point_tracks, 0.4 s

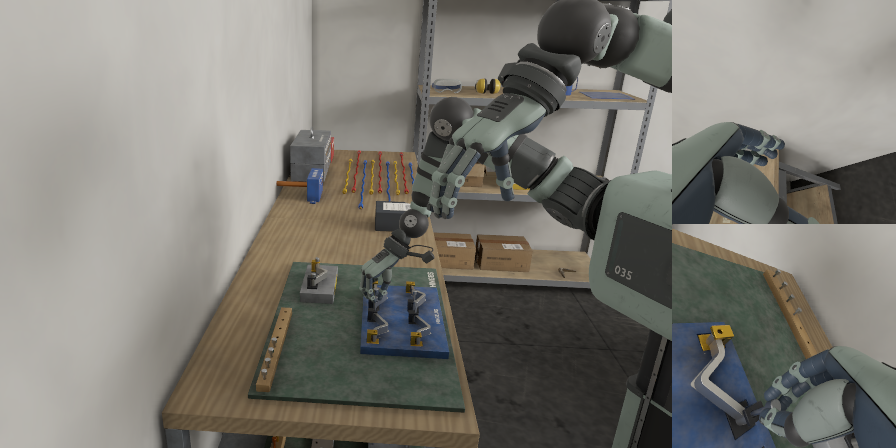R 97 178 1320, -2 94 35, -94 10 -33, 4, tips 12 30 104, 20 47 105, 5 47 105, -9 36 46. L 153 -28 603, -1 93 38, 90 -15 40, 81, tips 13 10 103, 18 -89 104, 3 -89 105, -11 -90 102. Base. Camera 1613, 2 -93 -38
0: (377.1, 250.6, 1.278)
1: (379.4, 295.2, 1.324)
2: (370.3, 296.6, 1.316)
3: (0.012, 0.030, 0.104)
4: (0.020, 0.047, 0.105)
5: (0.005, 0.047, 0.105)
6: (-0.009, 0.036, 0.046)
10: (484.6, 87.6, 0.558)
11: (507.1, 191.8, 0.624)
12: (434.5, 203.6, 0.583)
13: (0.013, 0.010, 0.103)
14: (0.018, -0.089, 0.104)
15: (0.003, -0.089, 0.105)
16: (-0.011, -0.090, 0.102)
base: (0.000, 0.000, 0.000)

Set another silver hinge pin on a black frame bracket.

0: (377.2, 251.8, 1.279)
1: (378.5, 296.4, 1.324)
2: (371.0, 297.6, 1.318)
3: (0.012, 0.039, 0.101)
4: (0.019, 0.042, 0.103)
5: (0.005, 0.042, 0.103)
6: (-0.009, 0.035, 0.047)
10: (484.6, 87.5, 0.559)
11: (507.2, 191.7, 0.624)
12: (434.6, 203.5, 0.583)
